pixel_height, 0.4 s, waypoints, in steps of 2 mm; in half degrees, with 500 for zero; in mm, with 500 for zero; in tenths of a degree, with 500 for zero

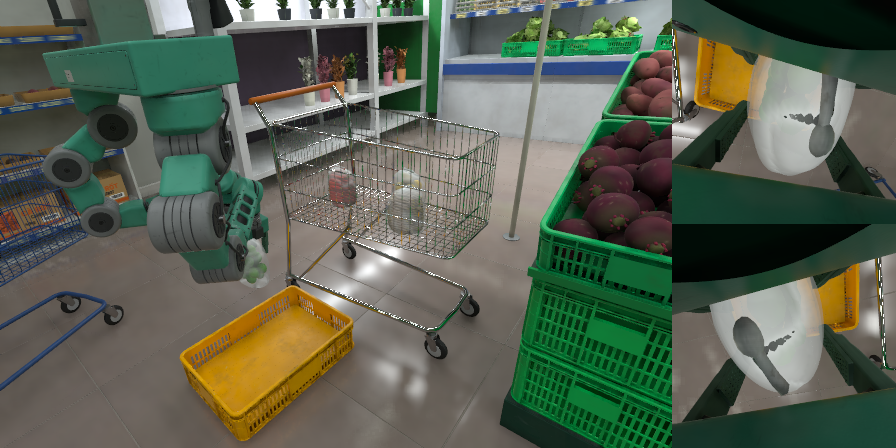R -329 647 1082, -11 99 8, 65 1 76, 89. L -378 644 1126, 5 99 -16, -65 -9 -76, 88. Base. Camera 1220, -3 45 89, 100 7 0

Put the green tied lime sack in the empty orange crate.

R245296223504505502490 L237290222498506498490
